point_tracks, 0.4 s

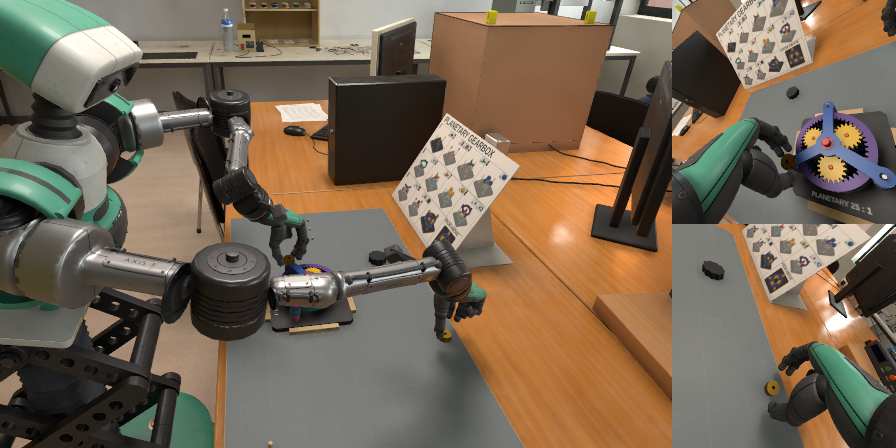R 213 189 889, -2 87 49, 57 -39 72, 48, tips 15 16 124, 24 78 126, 6 78 125, -10 40 66, -22 39 60. L -102 70 1003, -1 87 48, -70 34 -62, 27, tips 15 -26 124, 24 -68 126, 6 -68 126, -10 -40 66, -21 -39 59. Base. Camera 1377, 2 -87 -49
0: (455.5, 270.3, 0.830)
1: (439.0, 331.9, 0.865)
2: (453.1, 312.7, 0.913)
3: (0.015, 0.016, 0.124)
4: (0.024, 0.078, 0.126)
5: (0.006, 0.078, 0.125)
6: (-0.010, 0.040, 0.066)
7: (-0.022, 0.039, 0.060)
10: (285.5, 205.9, 0.945)
11: (279.5, 259.7, 0.988)
12: (296.1, 251.5, 1.017)
13: (0.015, -0.026, 0.124)
14: (0.024, -0.068, 0.126)
15: (0.006, -0.068, 0.126)
16: (-0.010, -0.040, 0.066)
17: (-0.021, -0.039, 0.059)
base: (0.000, 0.000, 0.000)

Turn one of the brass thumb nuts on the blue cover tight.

0: (455.4, 270.3, 0.831)
1: (439.0, 331.8, 0.865)
2: (453.1, 312.7, 0.913)
5: (0.006, 0.079, 0.125)
6: (-0.010, 0.040, 0.067)
7: (-0.021, 0.039, 0.060)
10: (285.5, 205.8, 0.944)
11: (280.4, 258.1, 0.993)
12: (295.1, 253.0, 1.011)
13: (0.015, -0.030, 0.124)
14: (0.024, -0.062, 0.126)
15: (0.006, -0.061, 0.126)
16: (-0.010, -0.040, 0.065)
